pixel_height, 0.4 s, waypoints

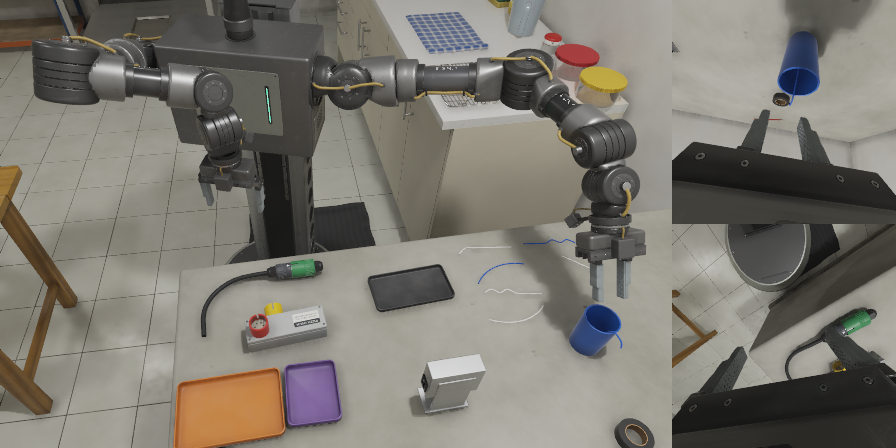R -228 767 786, 0 100 0, 99 0 -17, 110. L 530 750 526, 10 78 -61, 99 0 15, 40. Base. Camera 929, 0 73 68, 100 -1 0

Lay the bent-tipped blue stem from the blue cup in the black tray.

R234202161 L618294178499499499500 B500500501
